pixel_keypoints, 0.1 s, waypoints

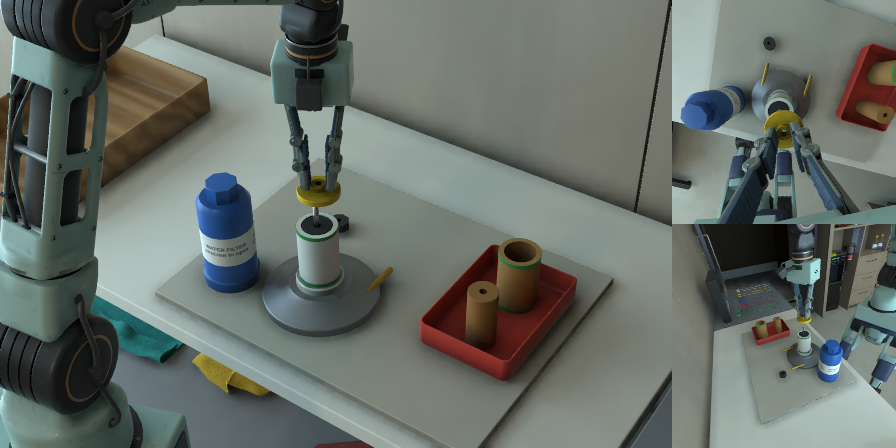R -24 -67 1465, 3 78 62, 99 4 -9, 21. Base. Camera 1116, -4 -77 -63

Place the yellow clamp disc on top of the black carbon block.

R473315514470428513485429514 B500500500
